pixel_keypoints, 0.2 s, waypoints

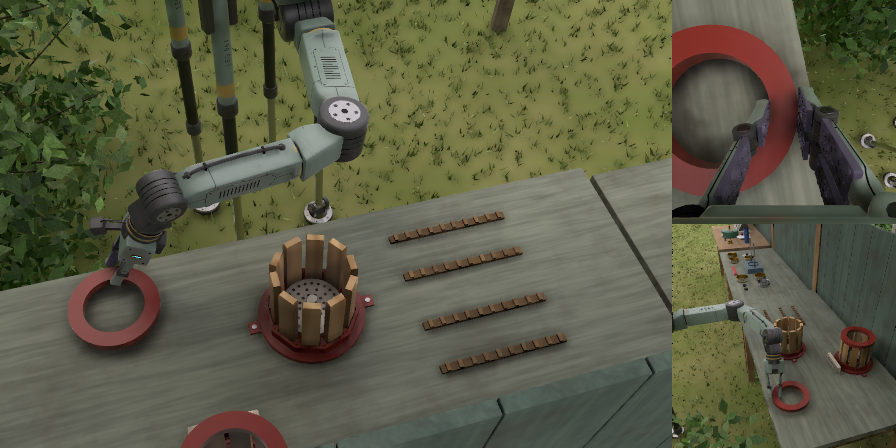R -405 85 1403, -49 52 70, -8 -82 56, 26. Base. Camera 2058, 5 -57 -82

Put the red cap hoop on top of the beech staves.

R301499478280558484281544474 B500500500
